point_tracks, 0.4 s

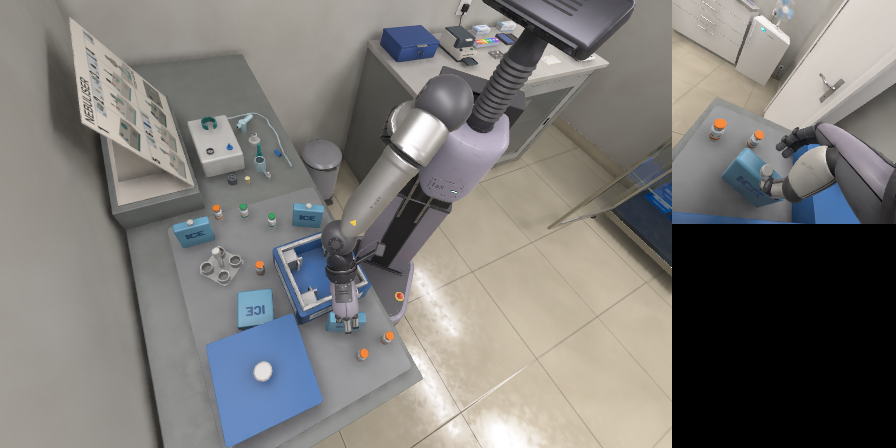R 33 201 685, 6 53 84, 4 84 -54, 37, tips 13 15 105, 20 64 105, 5 65 105, -9 34 56. Base. Camera 806, 15 -54 -83
0: (348.2, 294.3, 0.583)
1: (348.7, 299.7, 0.700)
2: (350.3, 325.1, 0.669)
3: (0.013, 0.015, 0.105)
4: (0.020, 0.064, 0.105)
5: (0.005, 0.065, 0.105)
6: (-0.009, 0.034, 0.056)
base: (0.000, 0.000, 0.000)

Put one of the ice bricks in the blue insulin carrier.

0: (344.7, 299.8, 0.614)
1: (346.1, 306.0, 0.728)
2: (347.3, 327.2, 0.701)
3: (0.013, 0.019, 0.105)
4: (0.020, 0.060, 0.105)
5: (0.005, 0.061, 0.105)
